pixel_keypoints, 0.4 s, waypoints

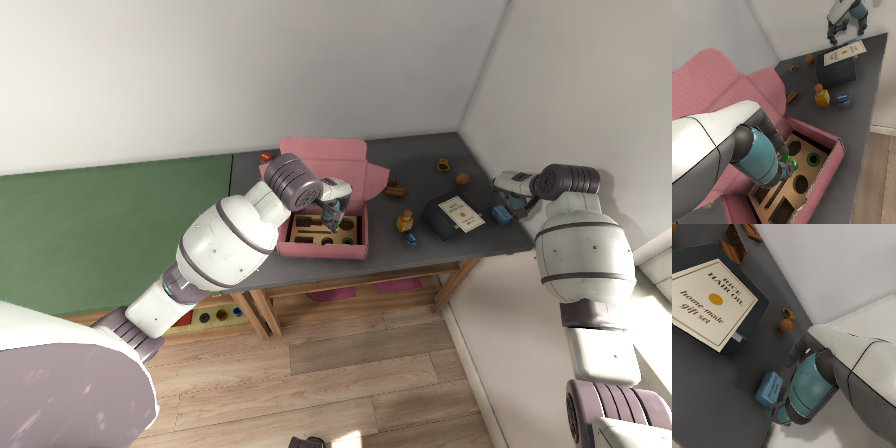R 515 -57 870, 33 48 81, -34 -74 57, 47, tips 22 12 153, 22 104 154, 8 55 93. L -2 -11 764, 0 61 79, -52 67 -52, 3, tips 21 -41 152, 24 -73 155, 8 -55 80. Base. Camera 710, 0 -61 -79

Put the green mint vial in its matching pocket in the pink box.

R674435500676484497659458503t500500500i500500500m500500501 L513465541510511540512505534t502493499i501508498m500499499 B500500500
